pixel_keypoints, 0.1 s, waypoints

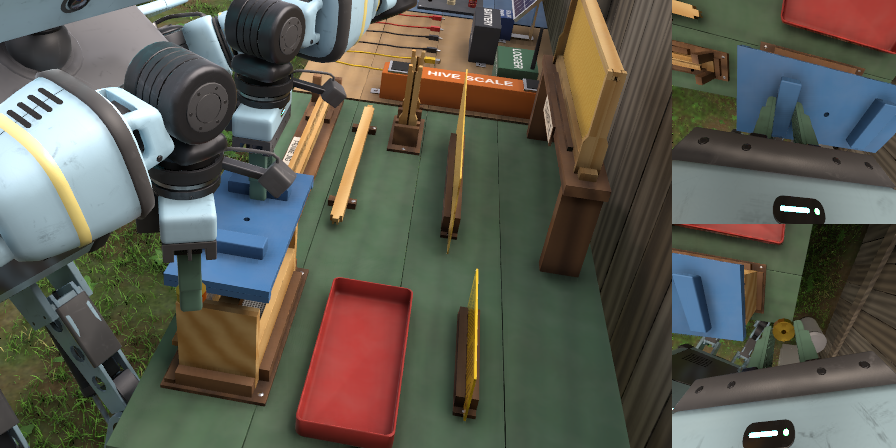R -145 62 738, -7 82 57, 21 57 -80, 28. L -97 -52 967, -8 82 56, -17 55 -82, 23. Base. Camera 698, 8 -82 -57

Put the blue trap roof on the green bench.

R348435501353581486354600516 L444292513440425522443414502 B500500500
